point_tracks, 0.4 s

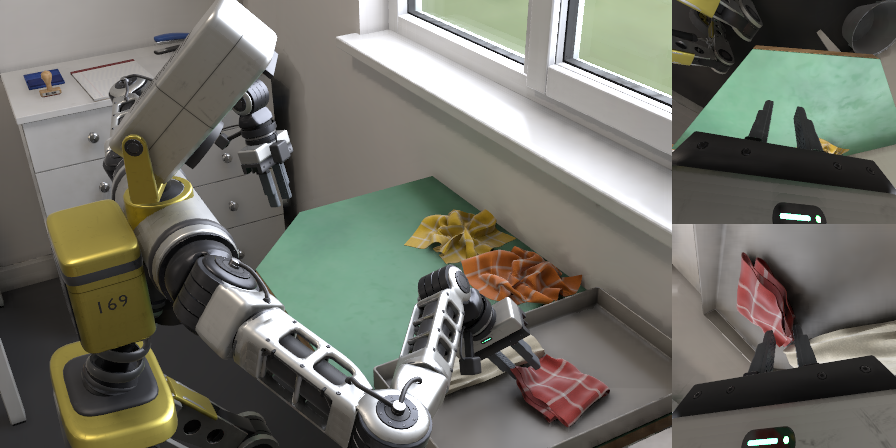R 292 221 1239, 66 60 46, -76 51 42, 26. L -112 -54 1579, 26 90 36, 49 -44 75, 30. Base. Camera 875, -5 -86 -50
0: (478.2, 322.8, 1.184)
1: (534.8, 358.2, 1.229)
2: (509.8, 370.9, 1.249)
10: (261.3, 139.5, 1.536)
11: (285.6, 190.7, 1.598)
12: (271.9, 201.2, 1.560)
base: (0.000, 0.000, 0.000)

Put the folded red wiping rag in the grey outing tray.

0: (466.3, 314.3, 1.180)
1: (524.0, 350.1, 1.225)
2: (498.3, 363.3, 1.244)
10: (261.3, 139.5, 1.536)
11: (285.6, 190.6, 1.598)
12: (271.9, 201.2, 1.560)
